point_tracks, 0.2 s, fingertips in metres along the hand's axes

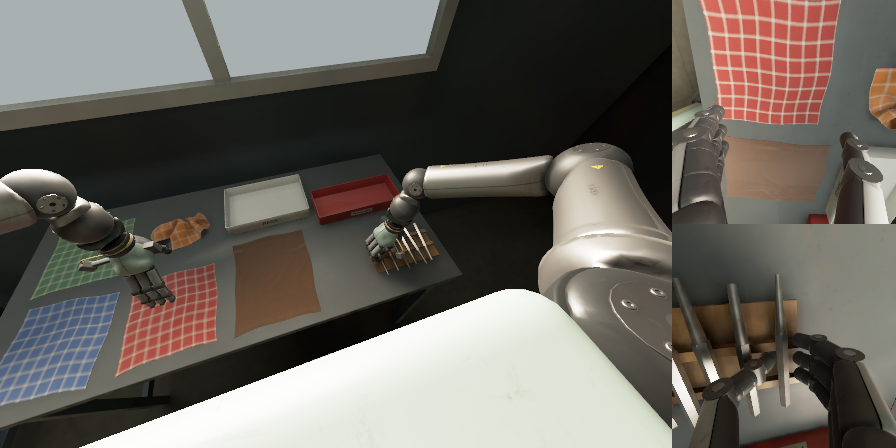R 150 99 790, -16 62 77, -93 16 -32, 19, tips 0 -19 145, 23 18 147, 0 18 147, -23 18 147. L -461 133 598, -1 58 81, -31 -77 55, 126, tips 0 76 145, 23 -74 147, 0 -74 147, -23 -74 147. Base. Head -18 54. Camera 1549, 0 -59 -81
0: (389.2, 230.9, 0.698)
1: (382.3, 249.9, 0.797)
2: (372.6, 252.1, 0.784)
3 thumb: (0.000, -0.019, 0.145)
4 index: (0.023, 0.018, 0.147)
5 middle: (0.000, 0.018, 0.147)
6 ring: (-0.023, 0.018, 0.147)
10: (129.0, 251.2, 0.500)
11: (165.3, 249.8, 0.638)
12: (159.0, 299.1, 0.557)
13 thumb: (0.000, 0.076, 0.145)
14 index: (0.023, -0.074, 0.147)
15 middle: (0.000, -0.074, 0.147)
16 ring: (-0.023, -0.074, 0.147)
base: (0.000, 0.000, 0.000)
head: (-0.315, 0.941)

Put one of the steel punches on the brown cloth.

0: (389.3, 230.9, 0.700)
1: (381.7, 250.0, 0.798)
2: (372.8, 251.9, 0.786)
3 thumb: (0.000, -0.017, 0.145)
4 index: (0.023, 0.015, 0.147)
5 middle: (0.000, 0.014, 0.147)
6 ring: (-0.023, 0.014, 0.146)
10: (129.1, 251.2, 0.500)
11: (165.4, 249.8, 0.638)
12: (159.1, 299.1, 0.557)
